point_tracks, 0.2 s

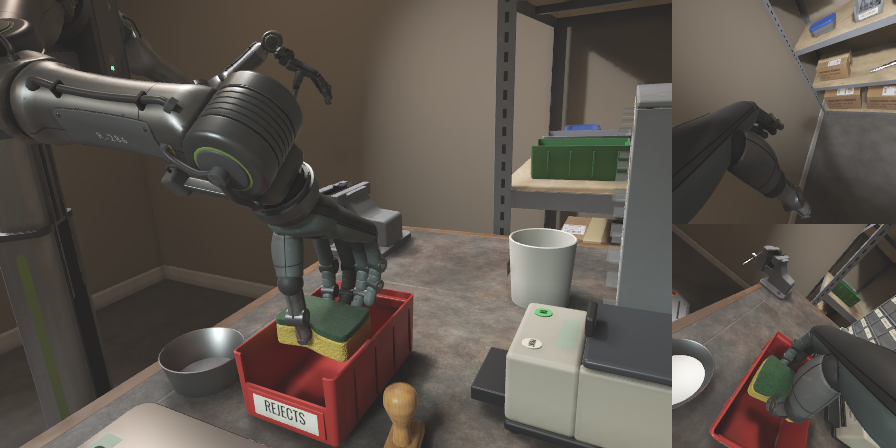R -18 102 535, 8 95 29, 46 -30 84, 50, tips 19 19 149, 25 87 150, 5 86 149, -15 82 145, -33 83 130. L -94 -449 1716, 7 96 28, -97 14 -20, 114, tips 18 13 147, 25 -124 148, 5 -124 149, -15 -125 145, -33 -123 122. Camera 337, -8 -96 -28
0: (309.5, 211.5, 0.500)
1: (304.1, 326.5, 0.506)
2: (333.7, 298.8, 0.564)
3: (0.019, 0.019, 0.149)
4: (0.025, 0.087, 0.150)
5: (0.005, 0.086, 0.149)
6: (-0.015, 0.082, 0.145)
7: (-0.033, 0.083, 0.130)
10: (306.5, 66.8, 1.682)
11: (291.5, 102.6, 1.703)
12: (327.3, 99.6, 1.730)
13: (0.018, 0.013, 0.147)
14: (0.025, -0.124, 0.148)
15: (0.005, -0.124, 0.149)
16: (-0.015, -0.125, 0.145)
17: (-0.033, -0.123, 0.122)

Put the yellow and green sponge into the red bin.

0: (313.6, 245.2, 0.511)
1: (311.3, 354.1, 0.522)
2: (333.7, 330.7, 0.568)
3: (0.017, 0.025, 0.148)
4: (0.025, 0.084, 0.149)
5: (0.005, 0.085, 0.149)
6: (-0.015, 0.080, 0.145)
10: (306.4, 66.8, 1.683)
11: (291.4, 102.6, 1.703)
12: (327.2, 99.5, 1.730)
